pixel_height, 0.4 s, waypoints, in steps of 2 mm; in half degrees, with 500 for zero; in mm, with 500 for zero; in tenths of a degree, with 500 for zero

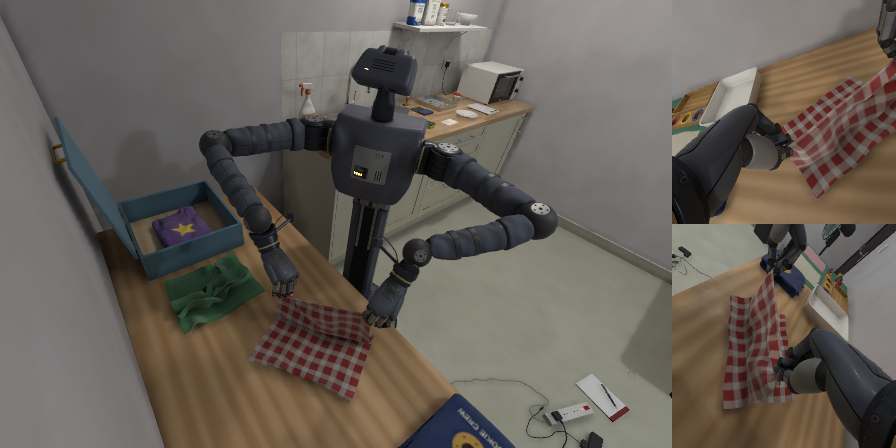R -78 721 596, 0 100 -1, 68 -1 -73, 0, tips 13 46 123, 22 51 126, 3 49 127, -12 47 122, -28 49 109. L 151 721 518, -18 98 10, 51 0 86, 0, tips 15 -43 124, 22 -51 126, 5 -47 125, -13 -46 122, -28 -49 109. Base. Camera 1690, 5 62 78, 100 -9 0

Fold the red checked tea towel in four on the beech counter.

R281302471497500502500t508537476i496474486m503485490r500500500l500501500 L363331471495500499501t507459474i496527485m500512493r500499500l500500500 B500500500
